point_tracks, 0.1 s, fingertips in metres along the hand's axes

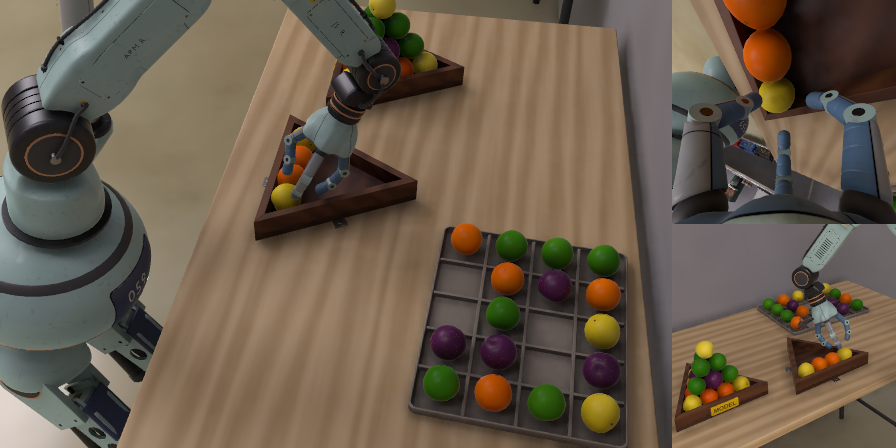R -58 -72 1551, -46 72 52, 65 67 -36, 57, tips 0 -36 146, 32 18 146, -31 18 146. Base. Camera 1113, 0 -71 -70
0: (333.3, 127.2, 1.489)
1: (287.5, 167.0, 1.565)
2: (316.0, 195.9, 1.537)
3 thumb: (0.000, -0.036, 0.146)
4 index: (0.032, 0.018, 0.146)
5 middle: (-0.031, 0.018, 0.146)
base: (0.000, 0.000, 0.000)

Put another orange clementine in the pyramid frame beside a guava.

0: (355.6, 123.1, 1.467)
1: (312.1, 165.3, 1.547)
2: (342.1, 193.2, 1.518)
